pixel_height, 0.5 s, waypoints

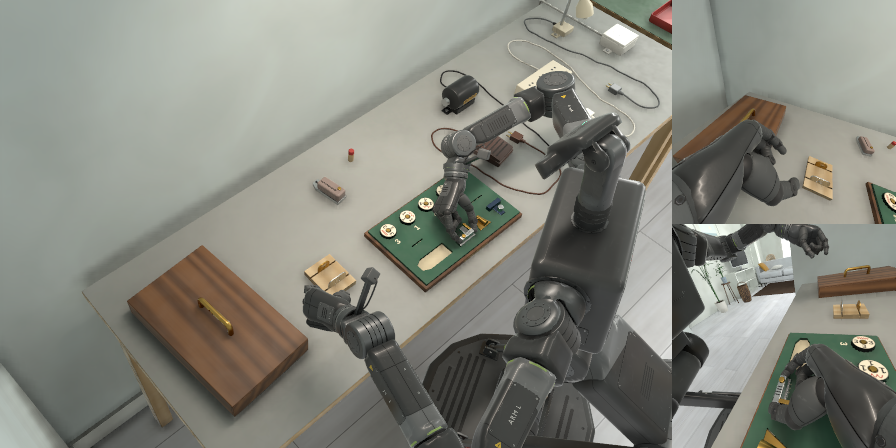R 364 1362 1015, 48 69 -54, -76 1 -65, 24, tips 15 20 124, 16 73 125, 7 45 63, -10 43 56, -22 41 51. L 22 1221 753, 15 71 69, 98 0 -21, 24, tips 16 -20 124, 15 -74 125, 6 -43 74, -10 -40 66, -22 -39 60. Base. Camera 1406, 2 80 61, 100 -3 0

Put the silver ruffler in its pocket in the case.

R464233040500500500502t500498500i500501500m500500500r500500500l501499501 L328291185t500499500i500500500m500500500r500500500l500500500 B500500500
